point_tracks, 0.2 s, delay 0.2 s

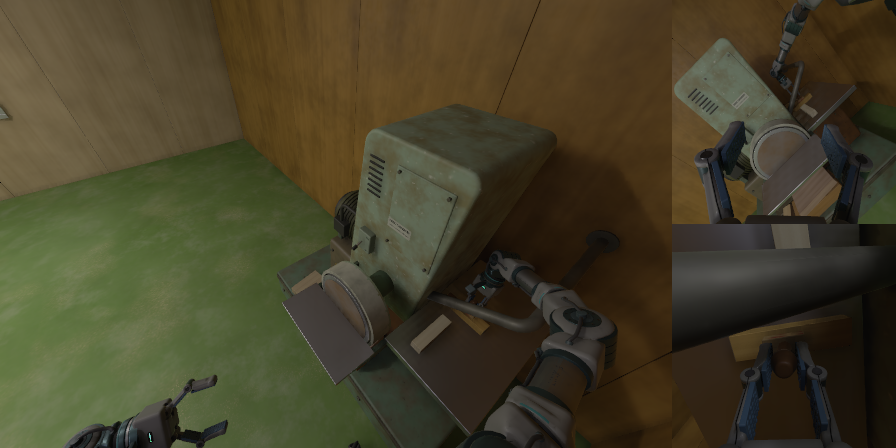R 494 290 936, -14 79 59, -45 -58 67, 24. L -233 357 515, 94 -23 25, 25 97 -4, 80. Base. Head -20 41. Camera 922, 0 -75 -66
0: (488.6, 281.5, 0.865)
1: (477.1, 308.4, 0.921)
2: (467.3, 298.7, 0.950)
10: (149.6, 428.9, 0.485)
11: (223.1, 428.2, 0.513)
12: (211.4, 378.1, 0.517)
base: (0.000, 0.000, 0.000)
head: (-0.349, 0.722)

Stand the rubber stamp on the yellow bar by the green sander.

0: (488.2, 281.8, 0.866)
1: (480.0, 311.8, 0.913)
2: (463.9, 296.0, 0.961)
10: (149.8, 428.6, 0.486)
11: (223.3, 427.9, 0.513)
12: (211.6, 377.8, 0.517)
base: (0.000, 0.000, 0.001)
